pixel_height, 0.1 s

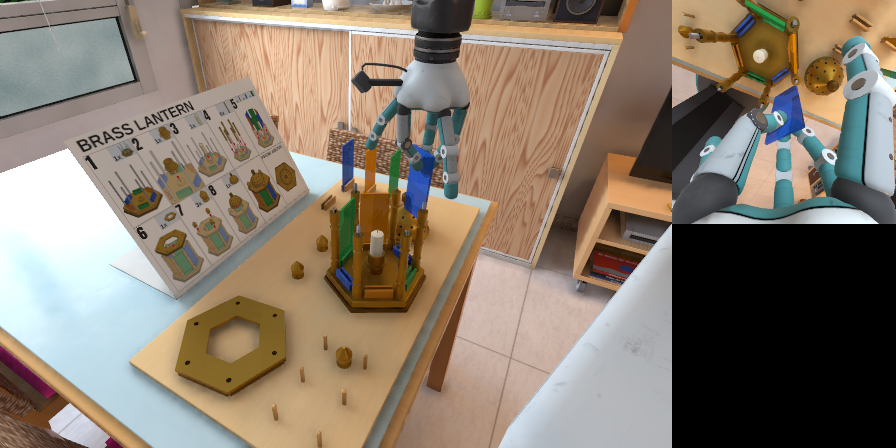R 131 264 540, 0 100 0, 86 0 50, 3, tips 0 -8 147, 93 -31 143, 7 9 147, -6 8 148, -94 -30 143. Camera 488, -1 58 82, 100 1 0

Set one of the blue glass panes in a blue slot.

R421159225499499499497t500506496i500500501m495496497r505493495l500500499
